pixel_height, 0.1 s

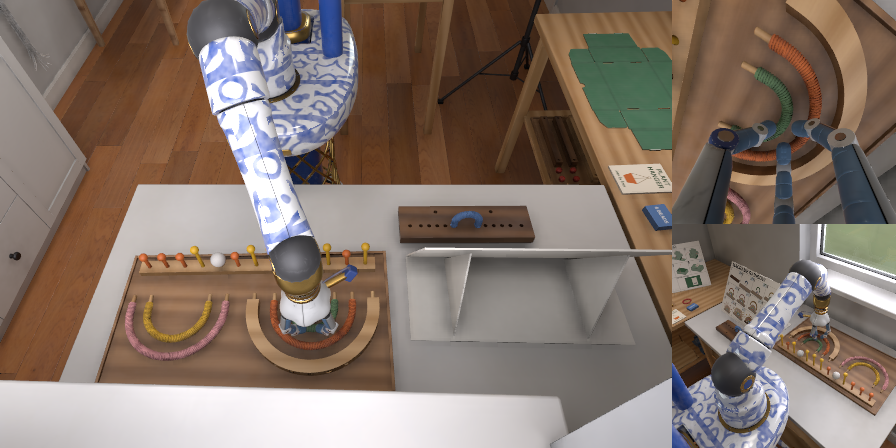R -83 790 347, 0 100 3, -1 3 -100, 22, tips 0 -19 147, 16 9 146, -16 9 146. Base. Camera 836, -4 81 59, 100 4 0

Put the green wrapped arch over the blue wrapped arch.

R310323042500500500503t500498499i501500500m498501500 B500500500
